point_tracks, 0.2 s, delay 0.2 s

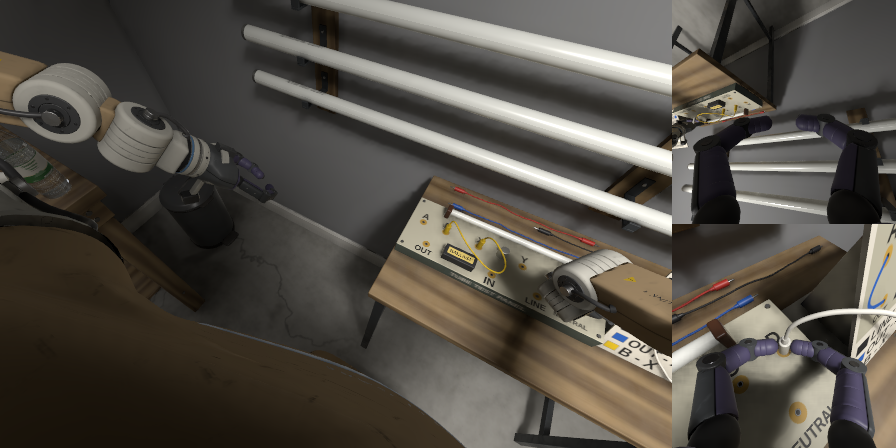R 567 154 635, 76 14 64, 30 79 -54, 12, tips 0 -15 130, 0 14 131. L -134 -82 575, 53 12 84, -57 -68 46, 24, tips 0 21 130, 0 -20 131. Base. Head 31 56. Camera 1421, 0 -56 -83
0: (582.8, 294.0, 0.559)
1: (588.9, 286.7, 0.644)
2: (600.5, 300.2, 0.627)
3: (0.000, -0.015, 0.130)
4: (0.000, 0.014, 0.131)
10: (213.7, 163.6, 0.475)
11: (261.9, 174.7, 0.586)
12: (272.2, 188.6, 0.565)
13: (0.000, 0.021, 0.130)
14: (0.000, -0.020, 0.131)
base: (0.000, 0.000, 0.000)
head: (0.534, 0.978)

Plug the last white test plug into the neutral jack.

0: (582.8, 294.2, 0.559)
1: (587.6, 285.0, 0.646)
2: (602.2, 302.1, 0.624)
3: (0.000, -0.019, 0.130)
4: (0.000, 0.018, 0.131)
10: (213.8, 163.6, 0.475)
11: (261.9, 174.6, 0.586)
12: (272.4, 188.7, 0.565)
14: (0.000, -0.021, 0.131)
